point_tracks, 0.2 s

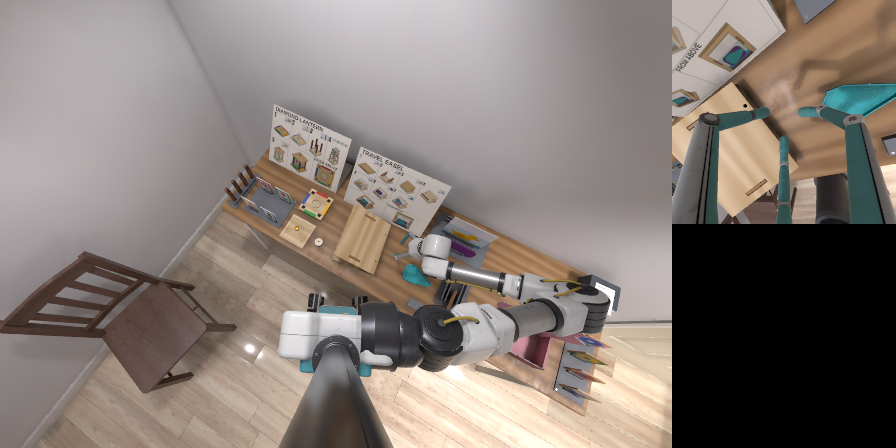R 291 116 1167, -15 14 98, -2 99 -14, 50, tips 0 -31 200, 27 16 200, -27 16 199. Base. Camera 1235, -1 -36 -93
0: (413.4, 248.4, 1.049)
1: (401.3, 241.6, 1.172)
2: (401.5, 257.7, 1.162)
3: (0.000, -0.031, 0.200)
4: (0.027, 0.016, 0.200)
5: (-0.027, 0.016, 0.199)
base: (0.000, 0.000, 0.000)

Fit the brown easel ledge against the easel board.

0: (422.4, 255.4, 1.043)
1: (412.1, 248.9, 1.168)
2: (407.3, 264.2, 1.154)
3: (0.000, -0.032, 0.199)
